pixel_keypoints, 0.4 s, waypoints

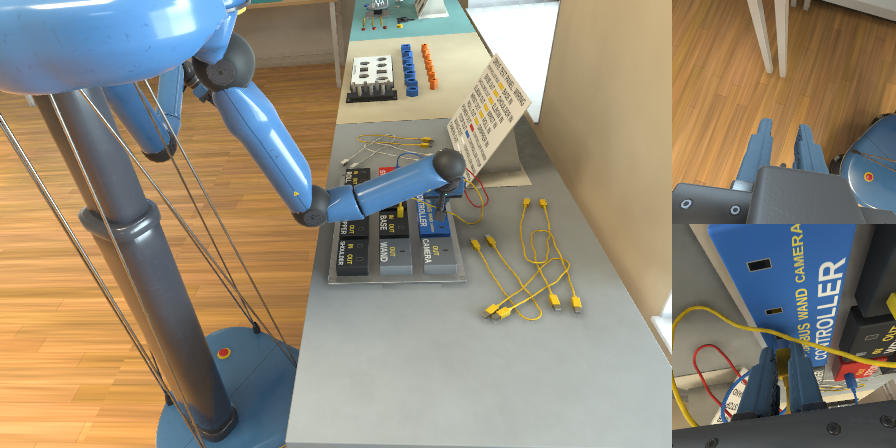R 276 -65 1263, 12 29 95, -99 3 11, 15. L -382 -406 1644, 62 54 57, 10 67 -74, 25. Base. Camera 807, -9 -80 -60

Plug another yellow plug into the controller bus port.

R606443506605467506598467505 L363288500 B500500500
